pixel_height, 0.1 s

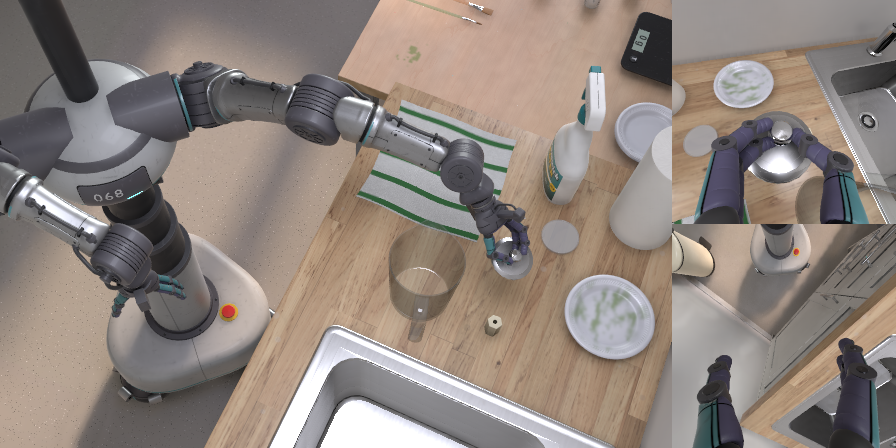R -282 1179 448, 0 100 0, 94 0 35, 83, tips 0 -50 96, 8 49 97, -8 49 97. L 265 1187 525, 50 69 -52, -70 -2 -71, 11, tips 0 11 96, 8 -14 97, -8 -9 96. Camera 1355, 0 90 44, 100 0 0

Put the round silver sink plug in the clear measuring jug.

R147301175 L493247196512496512489t500481489i500519491m500511495
